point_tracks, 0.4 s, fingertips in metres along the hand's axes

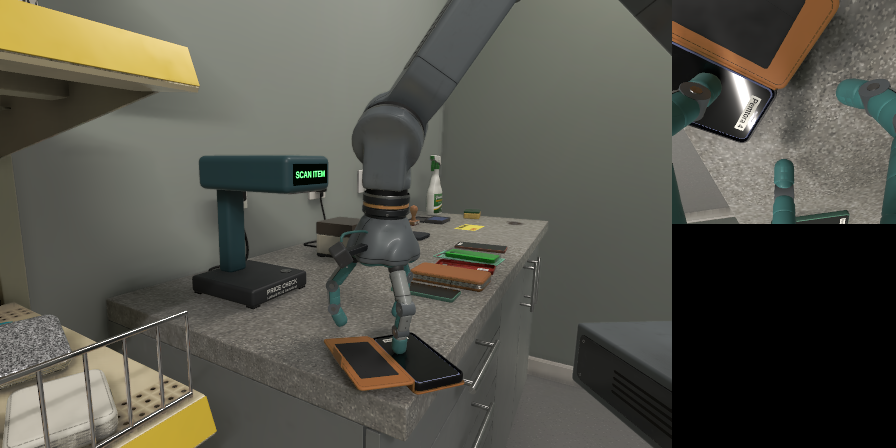R 58 133 544, -3 97 23, -34 -23 91, 90, tips 0 -58 147, 44 25 147, -44 25 147. Camera 248, 0 -99 -16
0: (382.7, 235.3, 0.516)
1: (396.6, 339.4, 0.494)
2: (361.1, 302.8, 0.594)
3 thumb: (0.000, -0.058, 0.147)
4 index: (0.044, 0.025, 0.147)
5 middle: (-0.044, 0.025, 0.147)

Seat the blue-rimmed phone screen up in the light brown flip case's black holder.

0: (376.0, 218.9, 0.492)
1: (384.2, 325.1, 0.484)
2: (352.6, 286.1, 0.575)
3 thumb: (0.000, -0.050, 0.147)
5 middle: (-0.044, 0.026, 0.147)
